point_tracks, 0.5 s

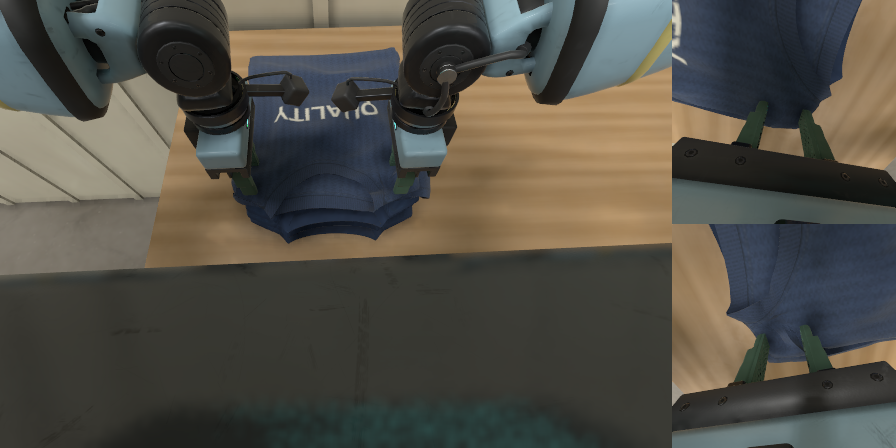R 95 -77 457, 1 40 91, -5 -91 40, 40. L -127 -74 451, 0 40 91, 5 91 -40, 40. Base. Head -3 66. Camera 1301, 0 -41 -91
0: (417.5, 112.8, 0.347)
1: (401.1, 189.0, 0.445)
2: (395.8, 155.3, 0.469)
10: (221.2, 112.8, 0.341)
11: (247.4, 190.1, 0.439)
12: (249.9, 155.8, 0.463)
base: (0.000, 0.000, 0.000)
head: (-0.050, 1.149)

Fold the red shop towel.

0: (421.4, 112.7, 0.332)
1: (404.0, 194.8, 0.428)
2: (397.4, 153.9, 0.456)
10: (215.7, 112.7, 0.326)
11: (244.1, 196.0, 0.421)
12: (247.2, 154.4, 0.450)
